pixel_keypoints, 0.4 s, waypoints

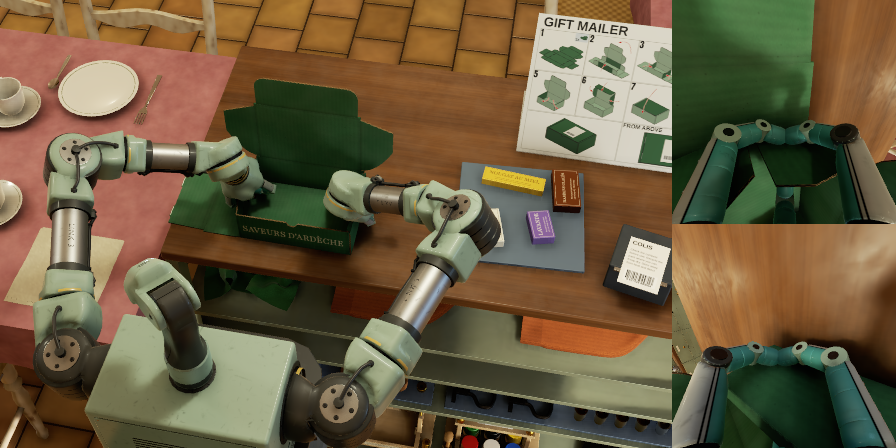R 57 -46 1974, 15 3 99, -64 77 7, 7, tips 0 -13 133, 5 -3 134, -13 7 131. L -180 -72 2007, 13 21 97, -32 -92 24, 1, tips 0 8 132, 6 -2 132, -10 -4 132. Base. Camera 1555, -3 -61 -79

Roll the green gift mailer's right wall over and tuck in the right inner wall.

R524463500532461501527472500t500507494i487499490m507495495 L406427501418444500419454501t500494496i491503494m510504494 B513428500
